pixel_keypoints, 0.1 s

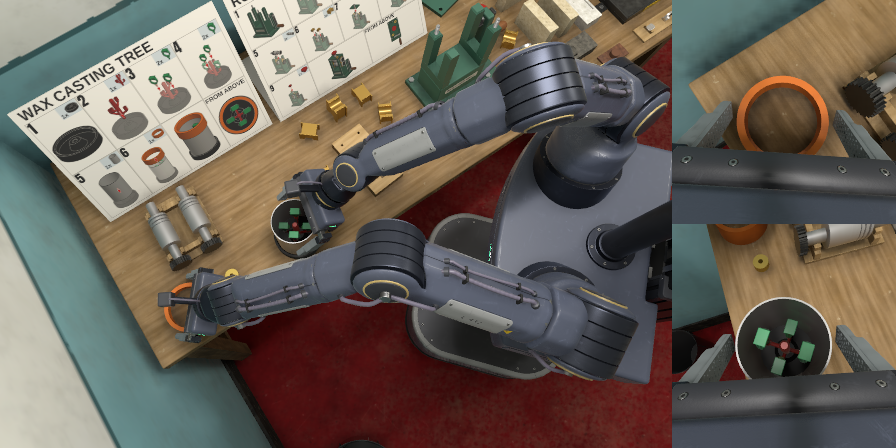R -84 -2 1008, -55 42 72, -35 -90 25, 110. L -301 166 1032, -57 17 80, 10 -96 27, 110. Base. Camera 1873, -2 -27 -96

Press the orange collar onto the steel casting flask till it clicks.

R489455500468542501446454501 L375619514359576512348670513 B500500500
